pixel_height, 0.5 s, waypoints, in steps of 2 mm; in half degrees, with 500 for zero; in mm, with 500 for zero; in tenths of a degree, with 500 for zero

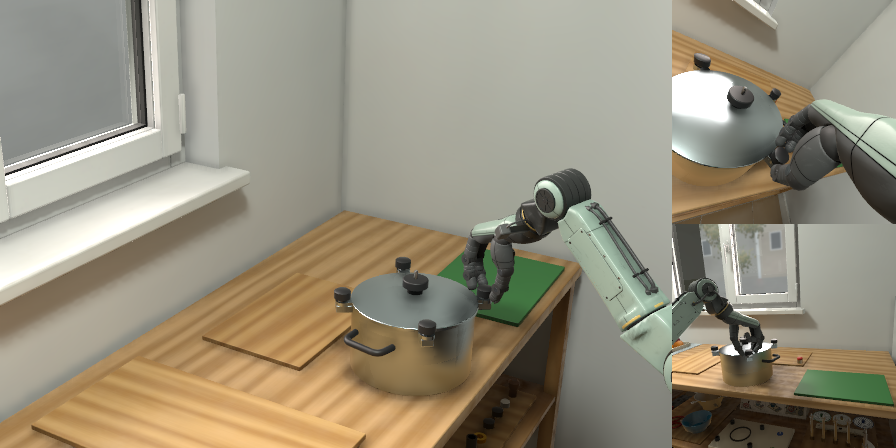R 284 723 1520, -5 100 6, -45 -8 89, 32, tips 18 31 149, 31 82 150, 8 82 150, -13 48 75. Base. Camera 1662, 1 37 93, 100 -2 0

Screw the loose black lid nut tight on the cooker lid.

R486285470499450496501t500500500i500499500m500500500r500500504 B500500500
